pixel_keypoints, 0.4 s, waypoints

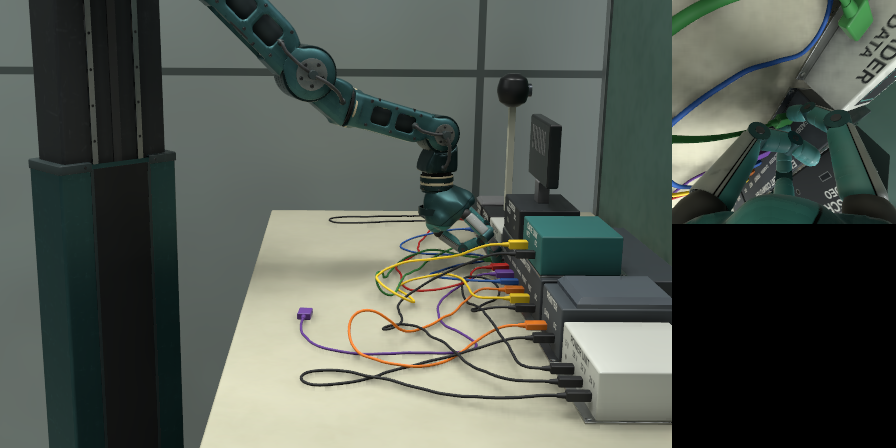R 275 59 1723, 65 75 8, 75 -63 -20, 24, tips 0 29 107, 11 6 149, -17 10 151. Base. Camera 480, 1 -97 -23

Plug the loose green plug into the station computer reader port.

R613473500650556499663541501t500500499i489493494m516490492 B500500500
